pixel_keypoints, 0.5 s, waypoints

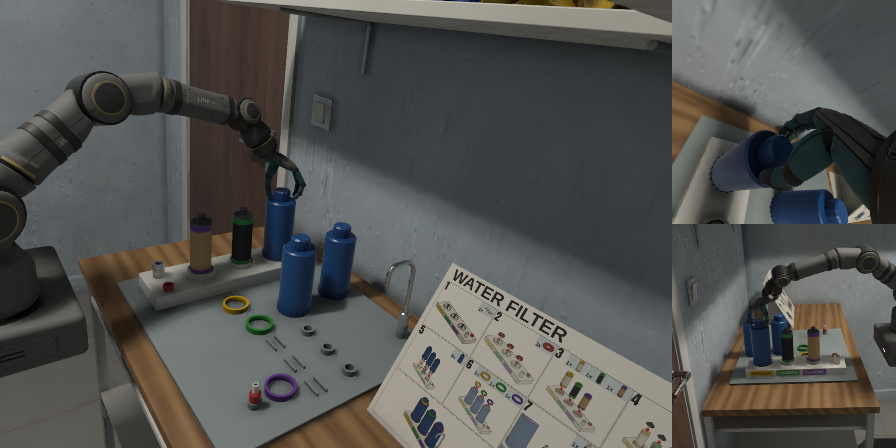R -134 -77 1134, -13 92 38, 97 3 24, 53, tips 13 6 104, 20 71 105, 5 72 105. Base. Camera 608, 12 -91 -39

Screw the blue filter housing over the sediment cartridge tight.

R450382500440459475452446523t500500500i500500500m500500500 B500500500
